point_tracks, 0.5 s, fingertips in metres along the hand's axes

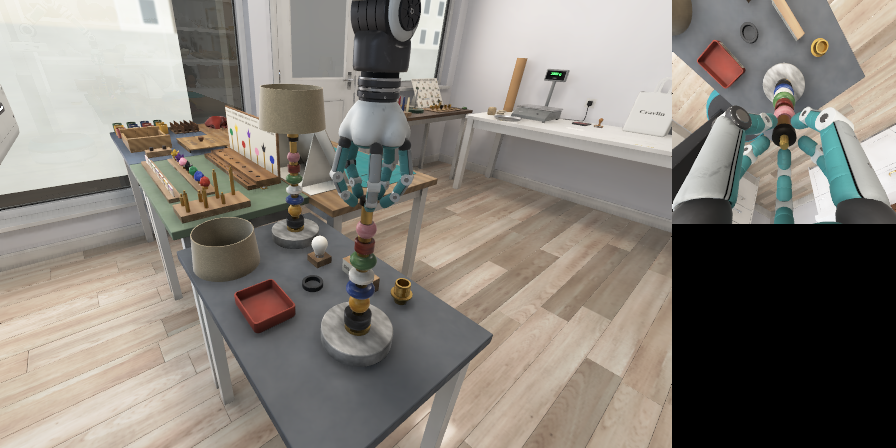R 54 -45 518, -3 88 47, 56 41 -72, 37, tips 0 -27 146, 26 -8 146, 16 21 146, -15 22 146, -25 -8 146. Base. Camera 528, 4 -88 -48
0: (374.8, 119.6, 0.461)
1: (357.3, 189.7, 0.539)
2: (379.5, 201.8, 0.497)
3 thumb: (0.000, -0.027, 0.146)
4 index: (0.026, -0.008, 0.146)
5 middle: (0.016, 0.021, 0.146)
6 ring: (-0.015, 0.022, 0.146)
7 little: (-0.025, -0.008, 0.146)
base: (0.000, 0.000, 0.000)

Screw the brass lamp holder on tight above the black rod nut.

0: (404.1, 82.3, 0.476)
1: (376.9, 156.0, 0.550)
2: (412.4, 164.3, 0.516)
3 thumb: (0.000, -0.032, 0.146)
4 index: (0.030, -0.010, 0.146)
5 middle: (0.018, 0.025, 0.146)
6 ring: (-0.018, 0.026, 0.146)
7 little: (-0.030, -0.010, 0.146)
